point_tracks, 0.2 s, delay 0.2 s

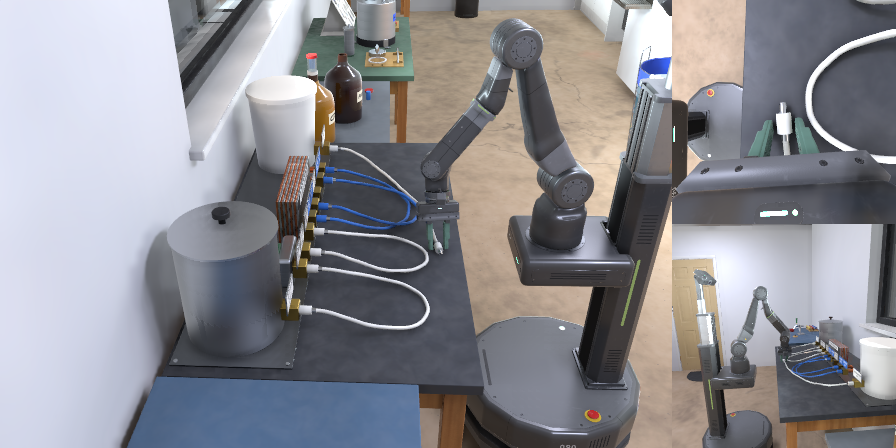R 284 58 1799, 5 98 20, -100 6 -4, 31. Base. Camera 1020, -3 -85 -53
0: (436.4, 201.2, 1.775)
1: (446.4, 243.2, 1.800)
2: (428.1, 244.3, 1.798)
base: (0.000, 0.000, 0.000)

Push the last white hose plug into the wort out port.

0: (437.4, 199.9, 1.772)
1: (441.7, 242.3, 1.797)
2: (434.5, 242.7, 1.796)
